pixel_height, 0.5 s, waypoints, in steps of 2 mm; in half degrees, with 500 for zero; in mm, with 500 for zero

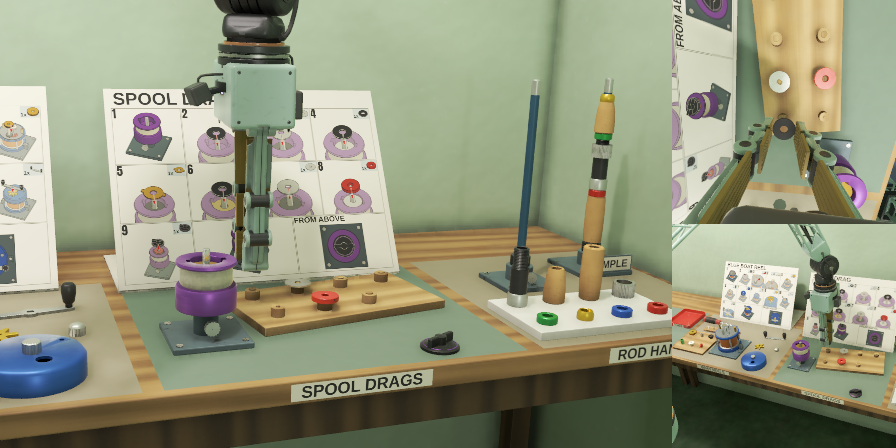R -99 307 1129, 0 100 1, 31 0 -95, 35. Camera 1170, 1 23 97, 100 -4 0

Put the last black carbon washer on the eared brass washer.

R223211463499500500492
